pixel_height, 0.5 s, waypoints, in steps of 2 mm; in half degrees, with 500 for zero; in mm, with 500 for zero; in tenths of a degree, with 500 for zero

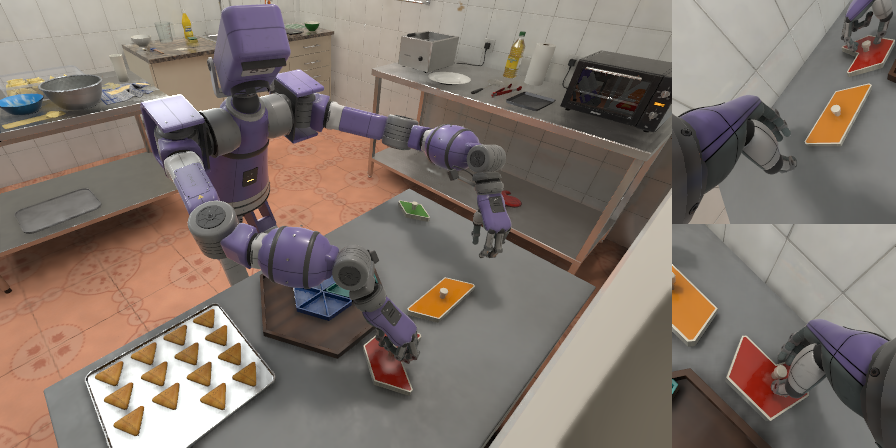R 134 679 437, 0 100 0, 83 0 -55, 34, tips 15 22 125, 23 71 125, 6 71 125, -10 40 66. L 381 605 683, 0 100 0, -20 0 98, 34, tips 15 -22 124, 24 -71 126, 7 -71 125, -10 -40 66. Base. Camera 1602, 1 62 79, 100 -2 0

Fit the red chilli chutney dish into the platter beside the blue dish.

R392346462500500500482t500511500i500491500m500493501r500500500 L480246499500500500499t500500500i500500500m500500500r500500500 B500500500
